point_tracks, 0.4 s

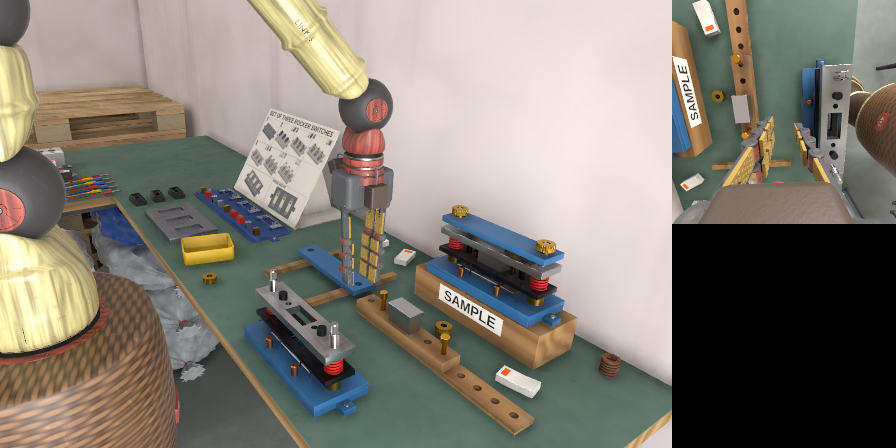R 40 79 872, -2 93 37, -84 19 -52, 33. Base. Camera 570, 2 -92 -38
0: (360.7, 203.0, 0.827)
1: (370.4, 265.4, 0.886)
2: (345.4, 272.7, 0.859)
base: (0.000, 0.000, 0.000)

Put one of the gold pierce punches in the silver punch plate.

0: (384.6, 203.4, 0.906)
1: (392.3, 260.2, 0.965)
2: (370.1, 267.1, 0.938)
